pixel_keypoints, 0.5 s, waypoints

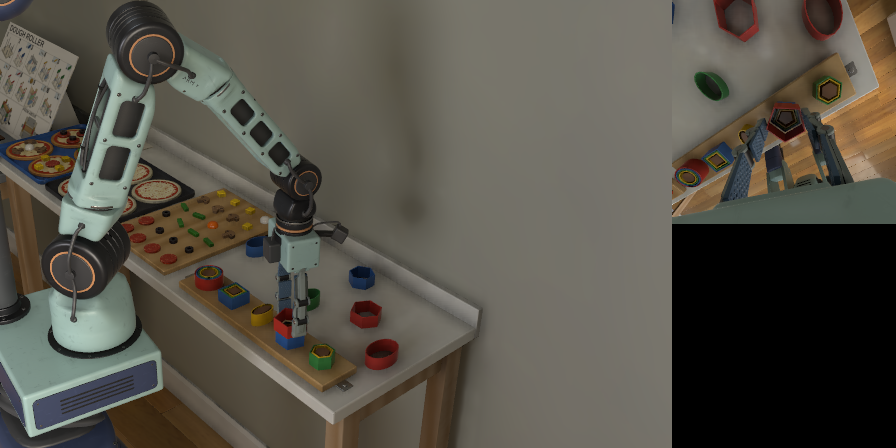R -80 165 1555, -5 87 48, 42 46 -78, 58. Base. Camera 968, 5 -88 -48

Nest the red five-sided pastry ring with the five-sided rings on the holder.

R457569508447636507462668510 B500500500
